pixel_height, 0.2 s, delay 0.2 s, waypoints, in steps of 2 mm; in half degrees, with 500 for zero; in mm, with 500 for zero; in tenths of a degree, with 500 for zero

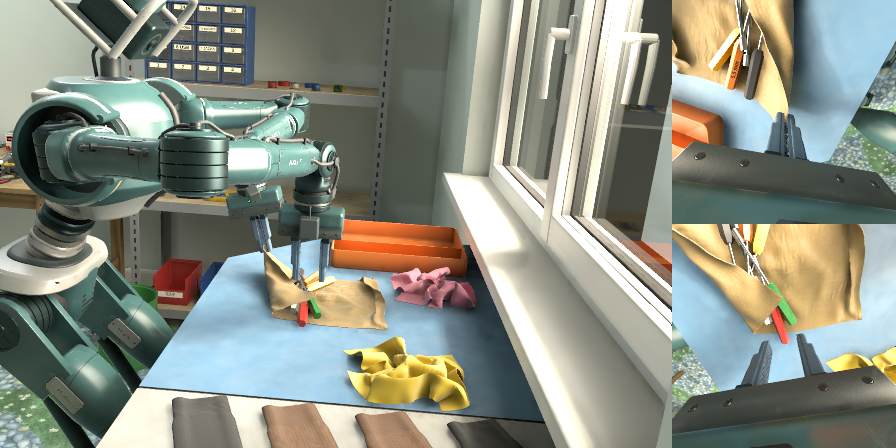R -24 411 1103, 0 100 1, 100 0 -8, 36. L -125 439 1328, 24 97 -2, -97 24 7, 2. Base. Camera 1242, 2 28 96, 100 -6 0

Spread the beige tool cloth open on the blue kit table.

R308272415 L260250395500501498498 B501500500
